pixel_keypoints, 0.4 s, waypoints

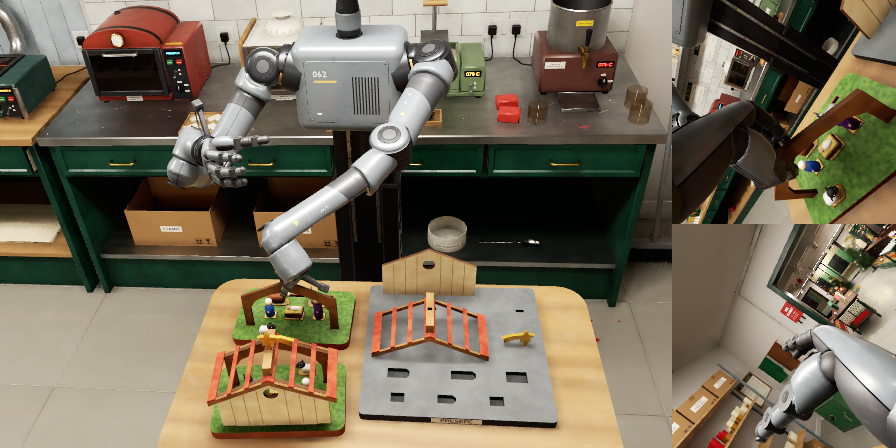R -163 -137 1273, 93 -2 -37, -32 49 -81, 96, tips 17 -13 122, 29 106 123, 6 107 125, -18 107 121. L -122 149 1619, -33 67 67, -20 64 -74, 22, tips 17 -27 124, 25 -66 125, 6 -66 125, -13 -40 63. Base. Camera 1251, -7 -79 -60

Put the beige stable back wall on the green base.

R361397500 L467538497450596495456575498t500501500i500501500m500500500r500500503
